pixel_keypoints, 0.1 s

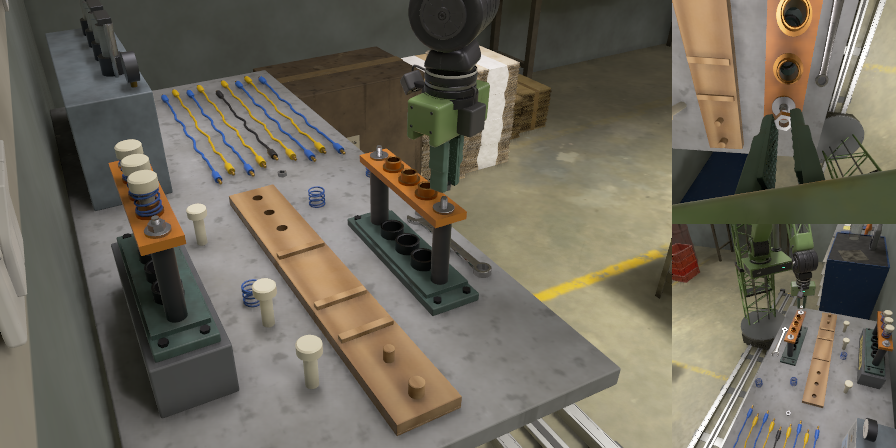R 147 -49 862, 4 84 53, 71 -40 58, 16. Base. Camera 600, -4 -85 -53

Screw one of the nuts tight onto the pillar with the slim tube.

R612325501601455504613443499 B500500500
